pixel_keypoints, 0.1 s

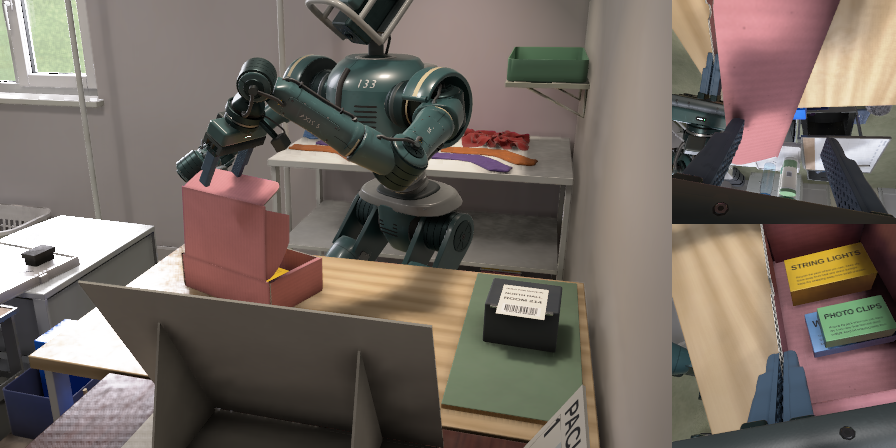R -196 33 1475, 60 77 -20, -61 27 -75, 2. L -213 -94 1262, -38 72 58, -61 27 -74, 70. Base. Camera 594, -2 -94 -34

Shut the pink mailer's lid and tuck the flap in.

R380458500413520498408522502 L415357520379440519413424518 B500500500
